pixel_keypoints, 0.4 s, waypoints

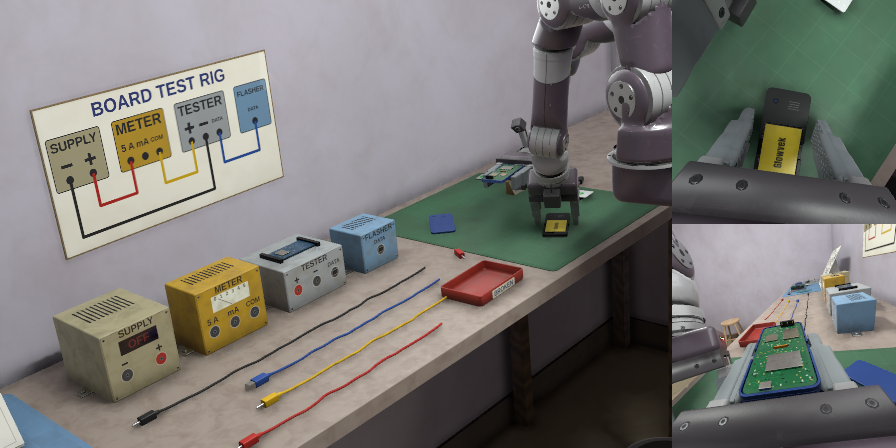R 346 -91 1883, -57 34 -75, -81 -10 58, 53. L 458 -15 1866, 25 65 72, 95 -1 -32, 65. Base. Camera 686, -12 -93 -33

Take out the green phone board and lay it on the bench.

R687410500677436501650432498 L712385464740448464697447467
